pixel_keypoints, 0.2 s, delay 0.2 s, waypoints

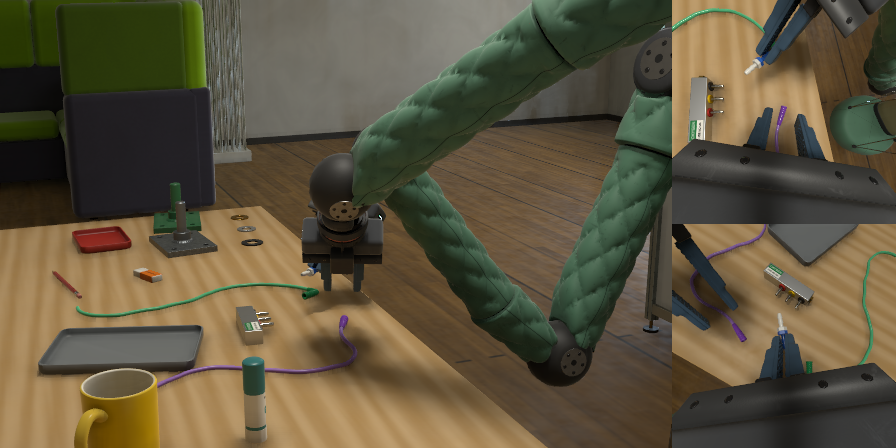R -26 62 1466, -46 86 -20, -83 -34 44, 6. L 10 85 1374, 0 64 77, 100 2 -2, 32. Camera 502, -2 -97 -25

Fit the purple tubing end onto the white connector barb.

R523447503493545499482536493 L499508509522591502487590506
